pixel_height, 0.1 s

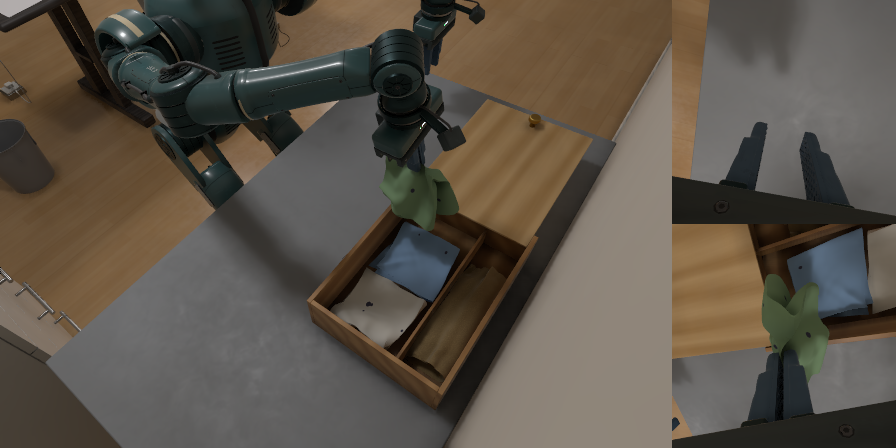R 96 519 500, 20 97 16, -60 25 -76, 3. L 179 625 910, -1 100 0, -57 0 -82, 32. Base. Camera 739, -5 80 59, 100 6 0

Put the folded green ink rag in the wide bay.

R420168217502500497502 L429063114 B500500500
